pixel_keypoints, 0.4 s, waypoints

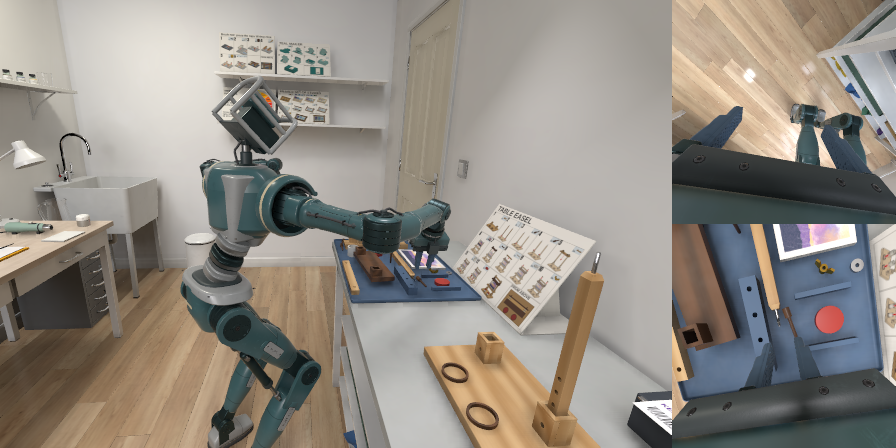R 288 134 1107, -6 83 56, 99 -1 12, 29. L -287 -70 1588, -3 96 28, 65 23 -72, 110. Base. Camera 514, 3 -96 -28

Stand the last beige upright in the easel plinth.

R577518613561540636573539636 L439439500 B500500500
